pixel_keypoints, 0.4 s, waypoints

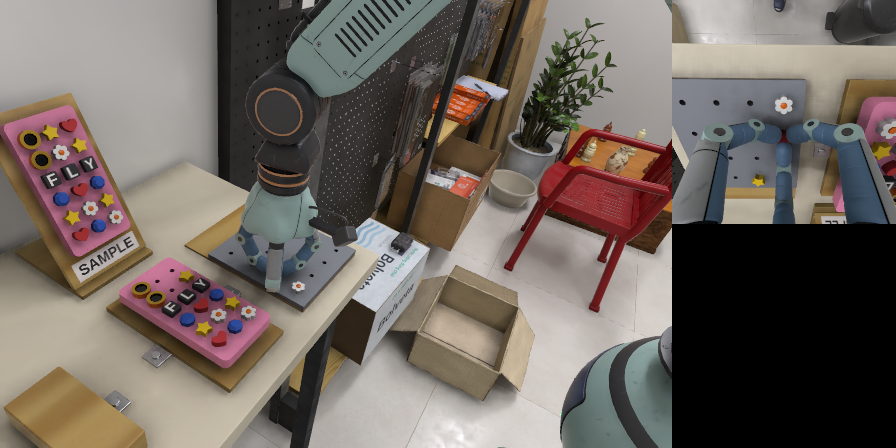R -82 70 634, -14 79 60, -85 21 -48, 9, tips 0 -12 132, 10 6 133, -11 6 133. Base. Camera 464, 15 -79 -60

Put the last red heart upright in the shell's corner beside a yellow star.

R439444471440554471426560477t500506496i491495494m510494493 B500500500
